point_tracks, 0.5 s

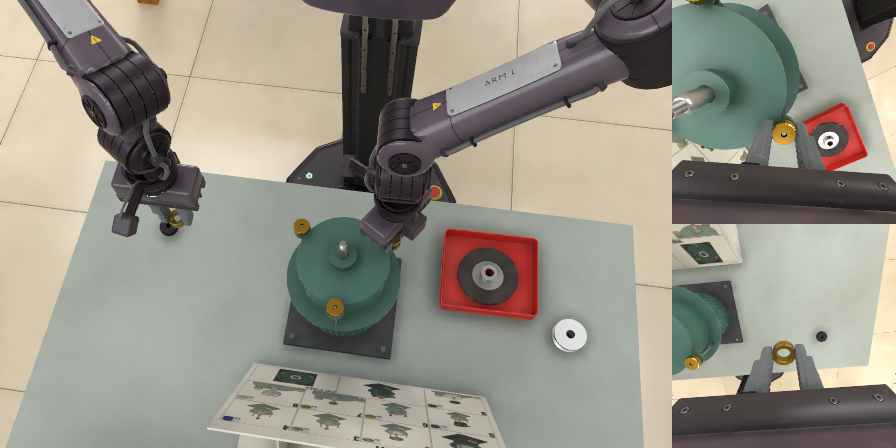R -239 -13 961, 1 43 90, -99 -13 7, 25. L 91 22 1039, 2 42 91, 67 -68 30, 25. Base. Camera 1178, -2 -43 -90
0: (153.5, 174.5, 0.852)
1: (189.6, 216.1, 0.959)
2: (160.5, 212.3, 0.963)
10: (396.3, 202.9, 0.931)
11: (400.2, 227.1, 1.046)
12: (382.5, 246.1, 1.032)
base: (0.000, 0.000, 0.000)

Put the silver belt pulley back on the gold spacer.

0: (244.0, 182.6, 0.844)
1: (266.4, 223.1, 0.952)
2: (244.9, 220.3, 0.954)
10: (422.2, 203.6, 0.910)
11: (431.4, 214.8, 1.035)
12: (396.6, 262.2, 1.001)
